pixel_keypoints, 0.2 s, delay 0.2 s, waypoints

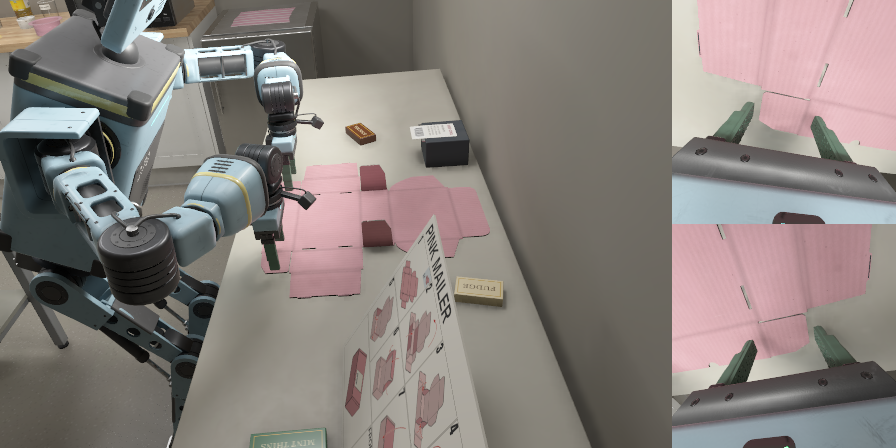R -122 53 1102, 9 78 61, -2 62 -79, 80. L -115 -117 1347, 9 84 53, -2 53 -85, 80. Base. Camera 1537, -9 -82 -57

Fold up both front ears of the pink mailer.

R431473506444519505439566506 L447368504452448503455421503 B500500500
